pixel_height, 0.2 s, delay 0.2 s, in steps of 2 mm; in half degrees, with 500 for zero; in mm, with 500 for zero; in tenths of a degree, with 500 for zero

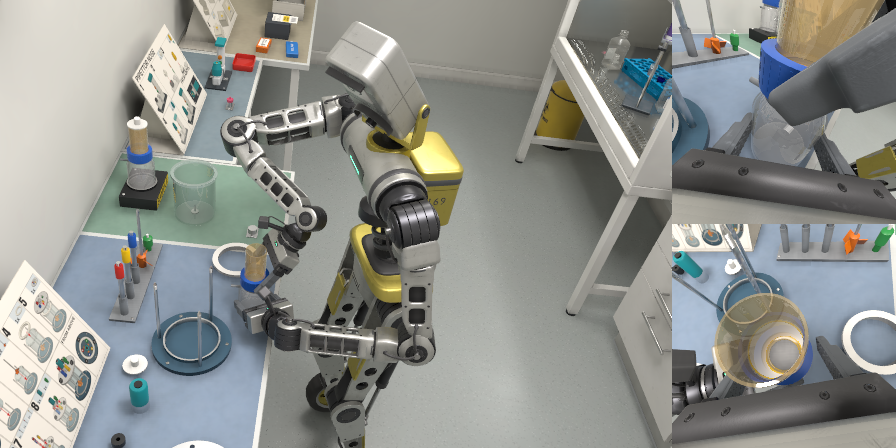R -63 1130 1151, -58 79 -20, -32 0 95, 86. L -63 1212 1147, -44 36 82, 88 0 47, 79. Base. Camera 2048, 8 63 77, 99 -12 0

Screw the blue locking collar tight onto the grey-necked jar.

R254275459500440500500 L253299418499500499492 B500500500
